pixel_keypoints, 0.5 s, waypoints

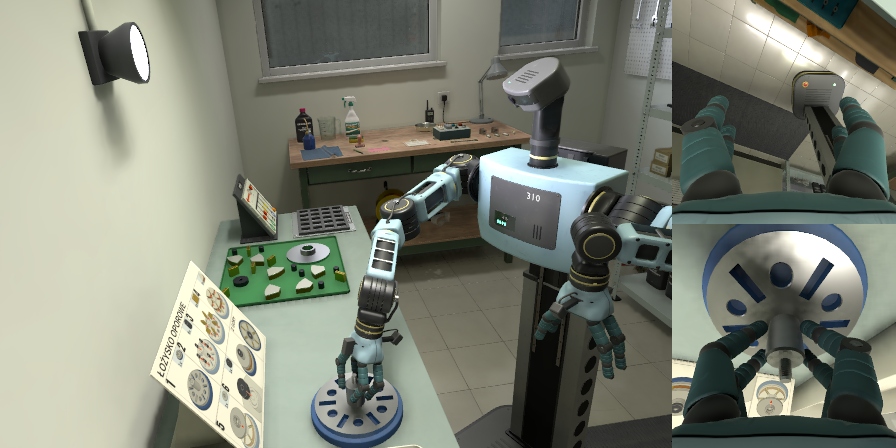R 42 351 1002, -18 95 26, 48 31 -82, 33, tips 19 -24 131, 19 25 131, -19 25 131, -19 -25 131. L 440 223 851, 8 91 40, -53 -30 79, 112, tips 19 66 131, 19 -66 131, -19 -66 131, -19 66 131. Base. Camera 783, -8 -92 -40

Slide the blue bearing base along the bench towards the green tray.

R530669500514736493523750507t500510499i500488498m500489498r500513498 L748597500 B500500500
